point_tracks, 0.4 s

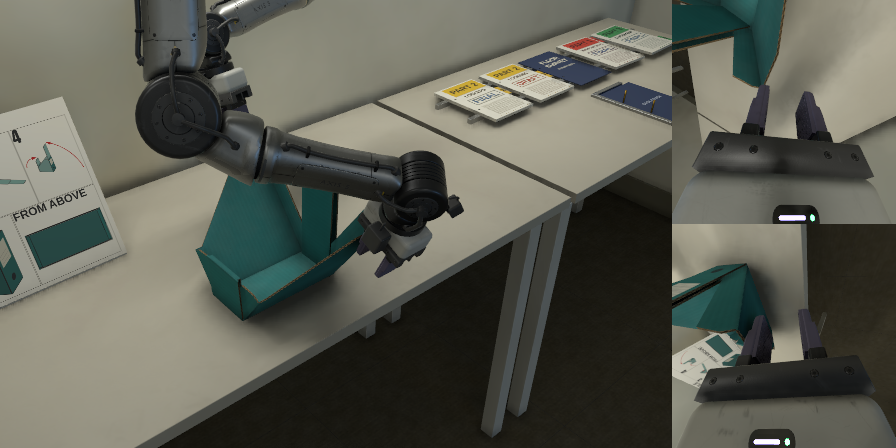R 65 49 1089, -28 57 77, 59 74 -34, 35. L -187 -173 1300, 27 91 32, -79 2 62, 35. Base. Camera 781, 0 -83 -56
0: (404.8, 208.9, 0.996)
1: (366.4, 241.6, 1.098)
2: (388.2, 268.6, 1.080)
10: (211.7, 63.9, 1.262)
11: (222.4, 129.7, 1.317)
12: (243.4, 126.7, 1.283)
base: (0.000, 0.000, 0.000)

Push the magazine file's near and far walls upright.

0: (404.6, 208.9, 0.996)
1: (366.1, 241.7, 1.098)
2: (388.0, 268.6, 1.080)
10: (213.2, 95.1, 1.305)
11: (226.0, 157.9, 1.357)
12: (240.9, 156.7, 1.313)
